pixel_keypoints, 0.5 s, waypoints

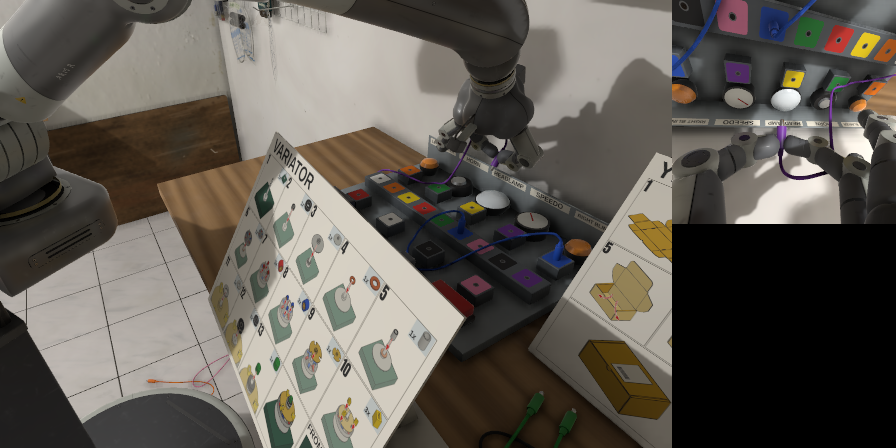R 276 -118 799, 32 46 83, -65 -53 54, 3, tips 0 -17 159, 30 95 176, 0 9 162, -30 94 176. Base. Camera 1384, -4 -83 -56

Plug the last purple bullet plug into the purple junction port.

R660425509676485499667478498t500521487i500500500m500467475r500501500
